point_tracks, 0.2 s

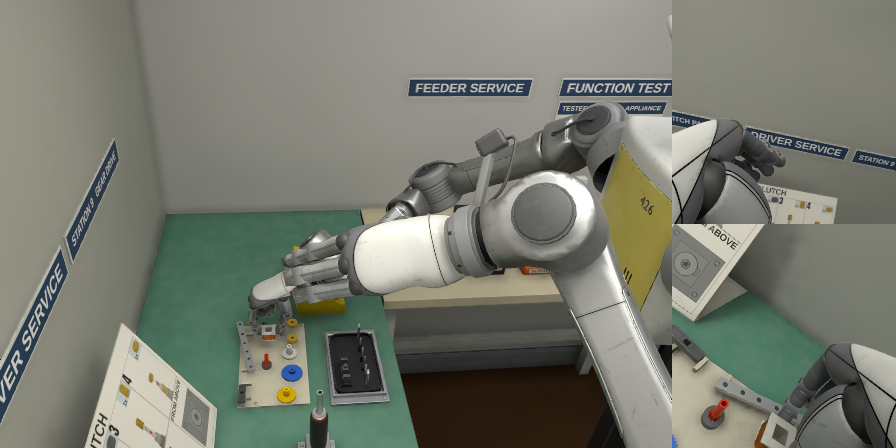R -152 236 1266, -7 82 56, -99 0 -12, 14, tips 15 30 134, 17 70 135, 7 49 68, -11 47 60. L 11 36 625, -35 17 92, 91 -18 38, 104, tips 9 10 133, 25 -112 135, 7 -113 135, -11 -113 131. Camera 1776, 4 -82 -56
0: (267.3, 287.6, 1.199)
1: (274.9, 328.0, 1.268)
2: (259.7, 328.3, 1.264)
3: (0.015, 0.030, 0.134)
4: (0.017, 0.070, 0.135)
5: (0.007, 0.049, 0.068)
6: (-0.011, 0.047, 0.060)
10: (392.6, 240.9, 0.514)
11: (393.0, 244.9, 0.648)
12: (292.2, 267.2, 0.602)
13: (0.009, 0.010, 0.133)
14: (0.025, -0.112, 0.135)
15: (0.007, -0.113, 0.135)
16: (-0.011, -0.113, 0.131)

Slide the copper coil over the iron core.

0: (276.6, 282.3, 1.178)
1: (280.9, 323.7, 1.247)
2: (271.8, 323.9, 1.244)
3: (0.016, 0.045, 0.130)
4: (0.019, 0.055, 0.131)
10: (392.8, 240.7, 0.515)
11: (393.0, 244.8, 0.648)
12: (292.3, 267.0, 0.602)
